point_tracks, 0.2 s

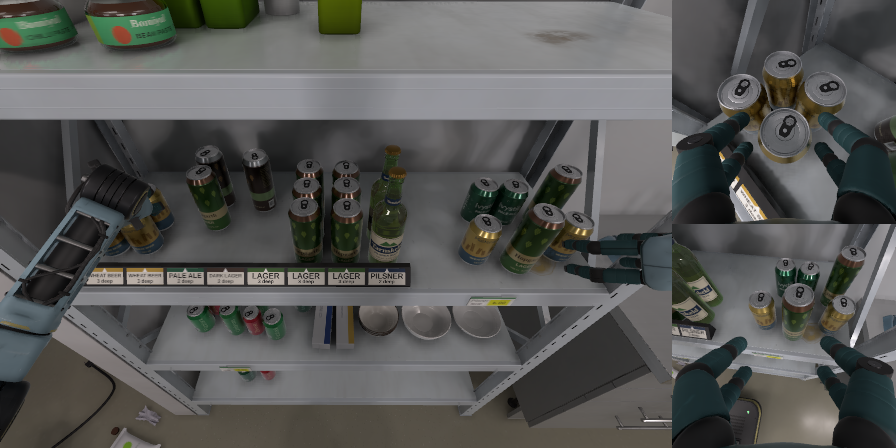R 402 45 445, -9 0 100, 99 -10 9, 75, tips 19 -46 131, 19 46 131, -19 46 131, -19 -45 131. L -451 -20 641, -51 13 85, 70 -50 50, 71, tips 19 43 132, 19 -44 131, -19 -43 131, -19 43 131. Base. Head 0 45. Camera 556, 0 -70 -71
0: (708.5, 263.7, 0.326)
1: (572.1, 256.3, 0.441)
2: (629.1, 249.4, 0.450)
3: (0.019, -0.046, 0.131)
4: (0.019, 0.046, 0.131)
5: (-0.019, 0.046, 0.131)
6: (-0.019, -0.045, 0.131)
10: (122.5, 203.5, 0.539)
11: (149.3, 204.0, 0.663)
12: (105.3, 224.3, 0.618)
13: (0.019, 0.043, 0.132)
14: (0.019, -0.044, 0.131)
15: (-0.019, -0.043, 0.131)
16: (-0.019, 0.043, 0.131)
base: (0.000, 0.000, 0.000)
head: (-0.001, 0.786)

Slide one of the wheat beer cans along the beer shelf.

0: (708.8, 263.9, 0.326)
1: (572.3, 256.4, 0.441)
2: (629.2, 249.6, 0.450)
4: (0.019, 0.045, 0.131)
10: (126.1, 210.3, 0.556)
11: (152.6, 210.3, 0.682)
12: (109.8, 230.3, 0.636)
13: (0.019, 0.044, 0.132)
15: (-0.019, -0.044, 0.131)
head: (0.001, 0.786)
